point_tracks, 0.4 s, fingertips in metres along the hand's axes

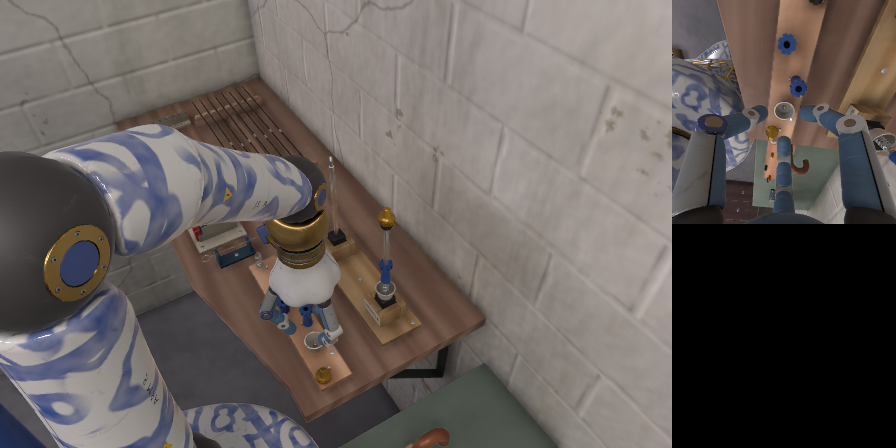R -35 141 763, 5 71 70, 99 -14 7, 41, tips 0 -29 146, 25 14 146, -25 14 146. Camera 699, -5 -71 -70
0: (302.6, 266.7, 0.679)
1: (288.7, 325.3, 0.760)
2: (331.4, 318.8, 0.765)
3 thumb: (0.000, -0.029, 0.146)
4 index: (0.025, 0.014, 0.146)
5 middle: (-0.025, 0.014, 0.146)

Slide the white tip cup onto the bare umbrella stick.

0: (304.9, 285.2, 0.704)
1: (291.2, 339.8, 0.786)
2: (332.8, 333.3, 0.791)
